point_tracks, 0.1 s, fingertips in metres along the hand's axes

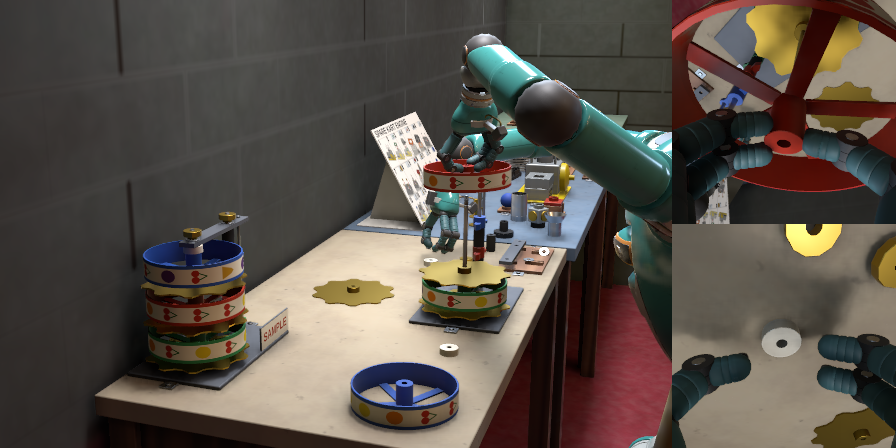R 225 62 2060, -23 97 8, 32 15 -94, 42, tips 0 -30 130, 12 29 130, -12 29 131. L 245 -100 1673, -4 81 58, -89 24 -39, 17, tips 0 20 130, 12 -15 131, -12 -15 131. Base. Camera 597, -1 -97 -24
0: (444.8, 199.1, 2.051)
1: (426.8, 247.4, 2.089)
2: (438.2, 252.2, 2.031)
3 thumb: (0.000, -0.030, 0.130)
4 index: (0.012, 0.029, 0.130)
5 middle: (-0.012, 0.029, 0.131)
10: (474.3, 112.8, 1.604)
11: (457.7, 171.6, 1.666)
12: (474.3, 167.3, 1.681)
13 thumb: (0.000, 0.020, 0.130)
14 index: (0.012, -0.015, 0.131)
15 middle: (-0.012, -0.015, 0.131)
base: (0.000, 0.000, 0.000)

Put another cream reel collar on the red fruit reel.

0: (444.9, 199.0, 2.051)
1: (426.9, 247.3, 2.089)
2: (438.3, 252.0, 2.031)
4 index: (0.012, 0.030, 0.130)
5 middle: (-0.012, 0.030, 0.131)
10: (474.3, 113.3, 1.604)
11: (461.0, 171.3, 1.669)
12: (471.0, 168.7, 1.678)
13 thumb: (0.000, 0.002, 0.119)
14 index: (0.012, 0.001, 0.121)
15 middle: (-0.012, 0.000, 0.123)
